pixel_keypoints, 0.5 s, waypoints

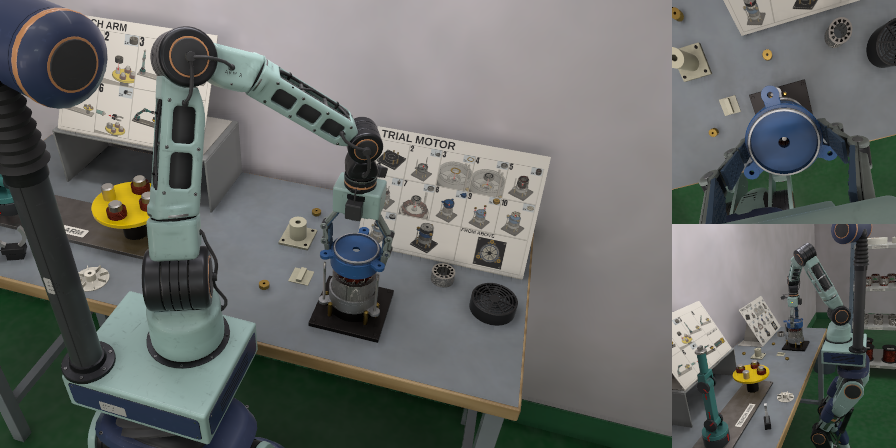R 42 63 1340, -3 78 63, 96 20 -20, 107. Base. Camera 1057, 3 -78 -63

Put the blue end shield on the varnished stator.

R521487508492544507545561509 B500500500
